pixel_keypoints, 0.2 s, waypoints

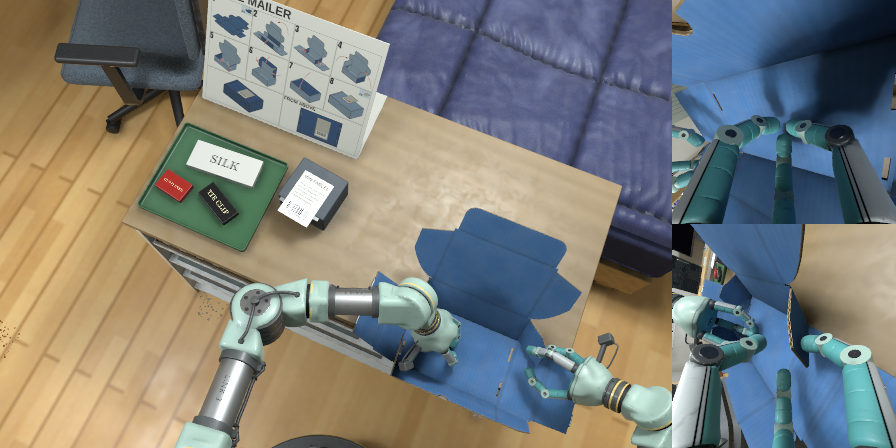R 409 274 1229, -69 -27 68, 43 60 67, 43, tips 0 -30 146, 25 15 146, -26 15 146. L 239 264 1277, 43 50 75, -89 6 46, 10, tips 0 11 145, 12 -7 146, -12 -7 146. Base. Camera 2052, 0 -34 -94

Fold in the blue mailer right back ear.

R726738493669690503678708497t500500500i499499500m500500500 L591654510599684512619685506t500522507i500500500m500500500 B500500500
